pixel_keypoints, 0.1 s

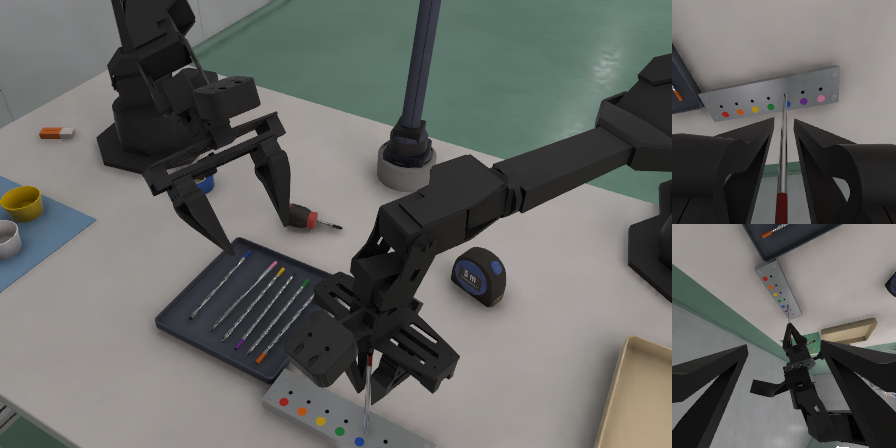R -83 6 632, 46 89 7, 77 -43 47, 66. L 32 172 622, -13 82 56, 72 47 -52, 18. Camera 637, 0 -75 -66

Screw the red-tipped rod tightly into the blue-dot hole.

R366354500387533502451482498 L545597491548747491513728475
